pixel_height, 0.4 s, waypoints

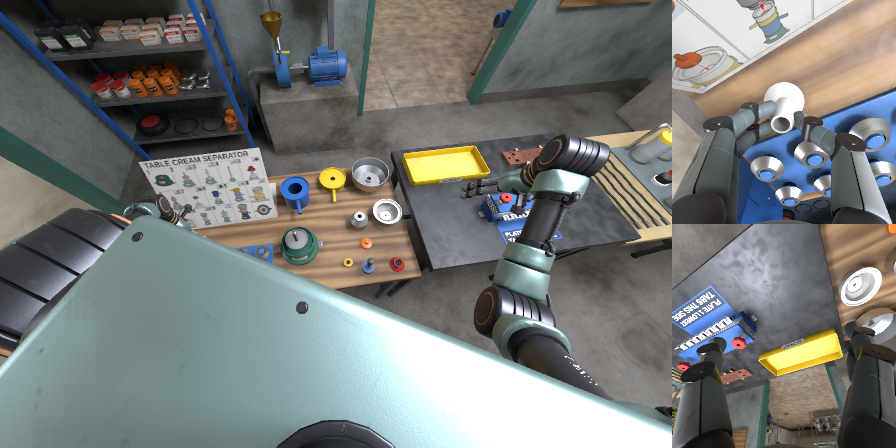R 448 537 356, 7 96 26, -96 0 28, 126, tips 0 -75 146, 12 74 147, -12 74 147. L -561 815 353, -3 100 1, 93 3 -36, 16, tips 0 17 145, 12 -16 146, -12 -16 146. Base. Camera 872, 0 89 45, 100 0 0

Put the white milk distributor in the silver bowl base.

R492197335500500500500m500500500 L198232085500501500485t500486494i500511496m500511496 B499500500
